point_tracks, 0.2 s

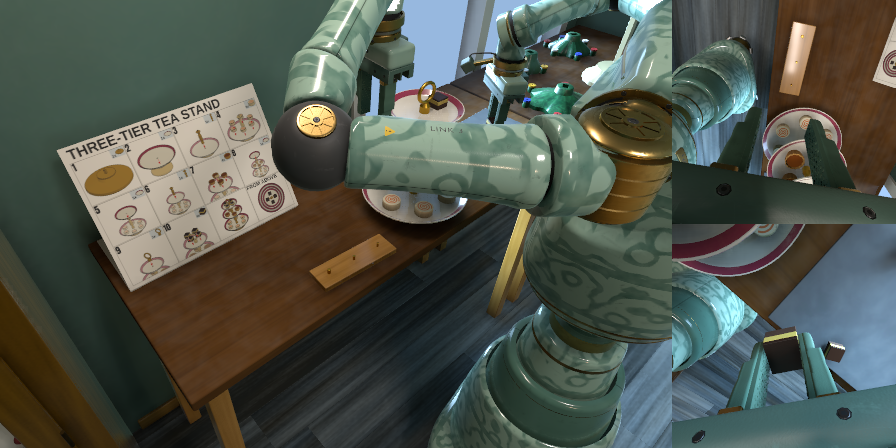R 362 -233 1092, 1 74 67, -13 -67 73, 27. L 60 -177 758, 0 74 67, -57 -55 61, 41. Base. Camera 752, 0 -74 -67
0: (506.2, 70.5, 1.011)
1: (498.2, 126.2, 1.075)
2: (490.4, 115.5, 1.109)
10: (377.2, 34.5, 0.678)
11: (361.3, 103.4, 0.776)
12: (385.2, 119.1, 0.739)
base: (0.000, 0.000, 0.000)

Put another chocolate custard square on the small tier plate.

0: (500.6, 53.8, 0.971)
1: (490.4, 112.6, 1.035)
2: (487.0, 102.1, 1.069)
10: (377.3, 34.6, 0.677)
11: (361.3, 103.4, 0.776)
12: (385.3, 119.1, 0.739)
